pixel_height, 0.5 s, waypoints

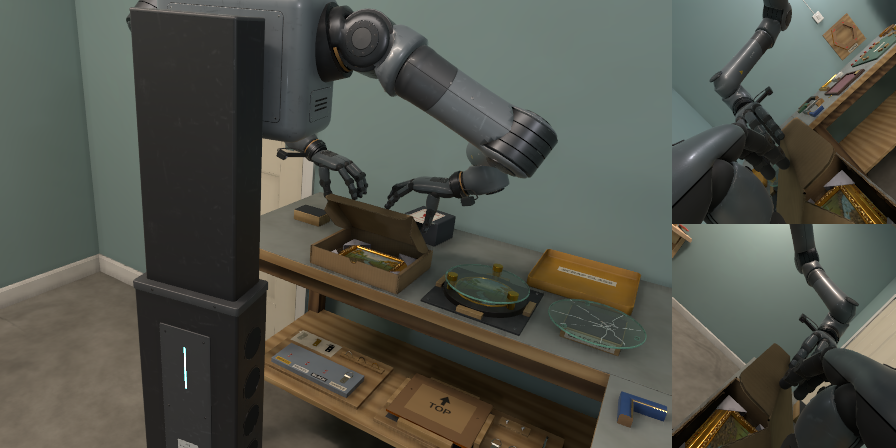R 210 443 1224, -35 91 24, -81 -42 41, 88, tips 17 -5 124, 28 99 125, 6 99 124, -17 99 121. L 52 443 1336, 36 90 -23, -69 43 58, 78, tips 17 1 124, 28 -93 125, 6 -94 125, -17 -92 122. Base. Camera 622, 3 36 93, 100 -7 0

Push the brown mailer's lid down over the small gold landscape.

R407214178500503501500t500501500i500500499m500500500r500500500 L342195177499497500511t500504500i500494500m500495500r500493499
